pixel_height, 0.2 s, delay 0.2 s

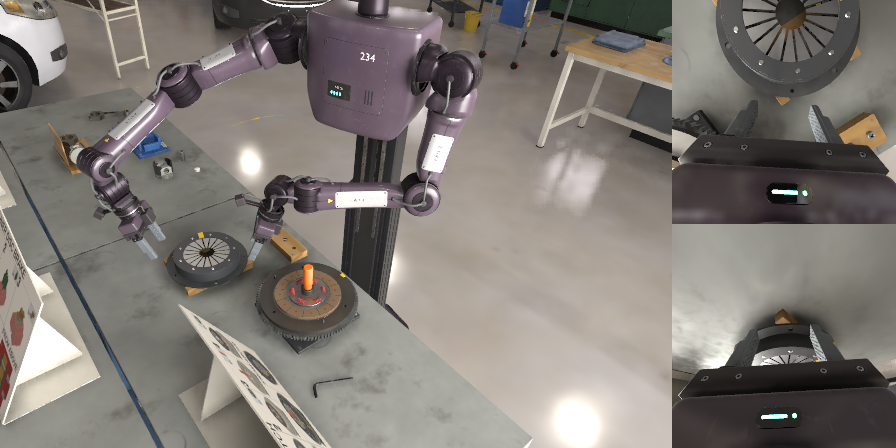R -457 879 1018, 38 93 1, -2 0 100, 70. L -186 875 1023, -37 93 -1, -3 0 100, 70. Base. Camera 951, 3 61 79, 100 -5 0

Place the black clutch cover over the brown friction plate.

R155245071500500500500 L253247073500500500500 B500500500
